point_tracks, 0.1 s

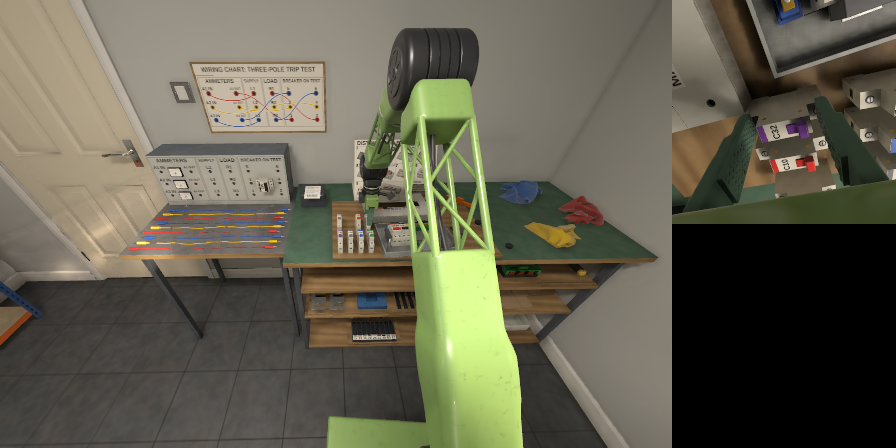R 137 -20 1039, 0 78 62, 4 62 -78, 58. Base. Head 3 38. Camera 694, 0 -78 -62
0: (369.5, 194.2, 0.965)
1: (365.8, 213.0, 1.070)
2: (368.5, 224.1, 1.009)
base: (0.000, 0.000, 0.000)
head: (0.056, 0.671)

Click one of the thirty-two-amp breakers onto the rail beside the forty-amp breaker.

0: (369.5, 194.3, 0.965)
1: (366.4, 215.0, 1.059)
2: (367.9, 222.0, 1.020)
